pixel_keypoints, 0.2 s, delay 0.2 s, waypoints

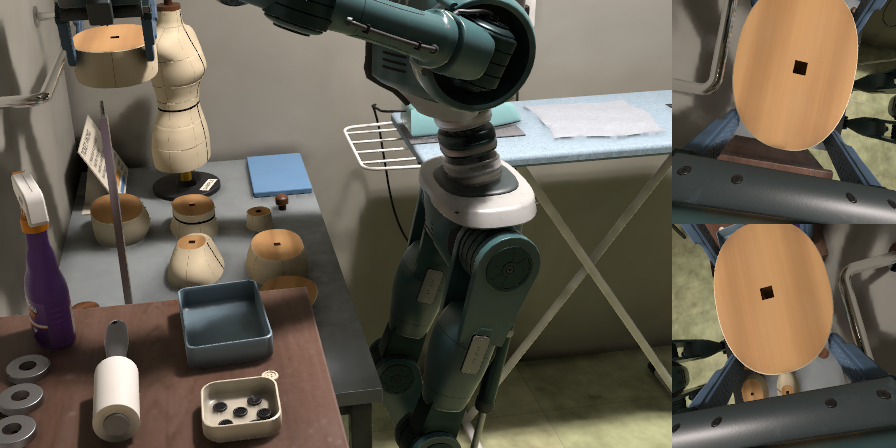R -348 -303 1476, 9 99 -5, -99 9 -11, 101. L -327 -248 1352, -2 69 72, 99 -8 12, 100. Base. Camera 872, -3 -90 -42

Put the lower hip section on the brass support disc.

R260131473303233471227239473 L238157470294263470212270474 B500500500
